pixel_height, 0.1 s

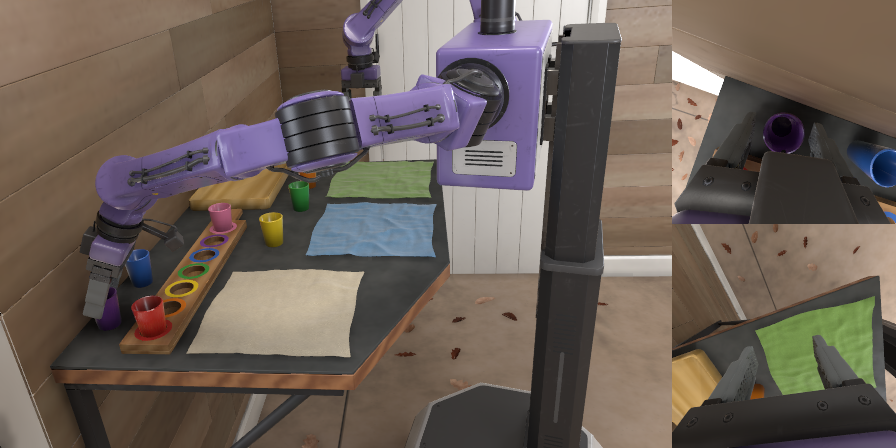R 41 398 1539, 0 100 0, 96 0 -29, 70. L -426 484 822, -42 91 -2, -5 0 100, 69. Base. Camera 540, -3 42 91, 100 8 0

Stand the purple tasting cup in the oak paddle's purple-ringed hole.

R362113142 L098305039500500500500 B500500500
